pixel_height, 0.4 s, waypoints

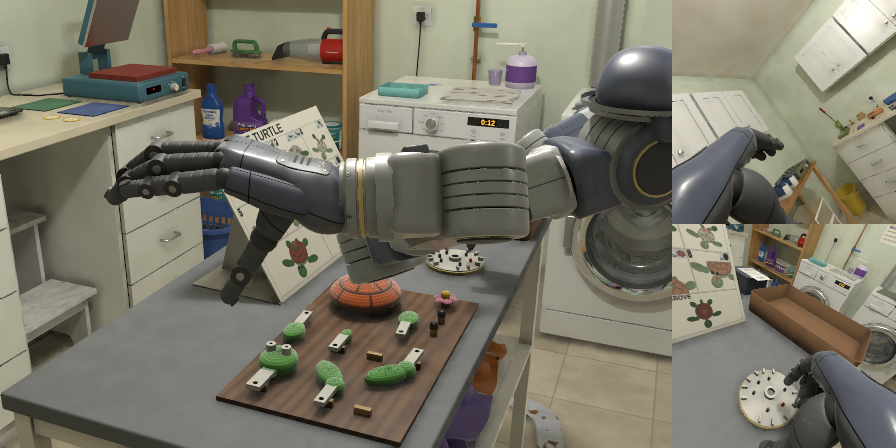R 249 506 1324, -32 94 8, 6 -7 100, 47, tips 15 4 124, 15 89 126, 6 44 74, -10 40 66, -21 39 60. L -122 221 564, -76 65 6, 65 76 -5, 96, tips 15 12 123, 21 -106 124, 4 -106 125, -13 -107 122, -28 -104 102. Base. Camera 597, 0 35 94, 100 0 0

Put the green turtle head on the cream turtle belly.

R430236117508466498500t500500500i500500500m500500500r499500500l500500500 L159266373500525501500 B500500500
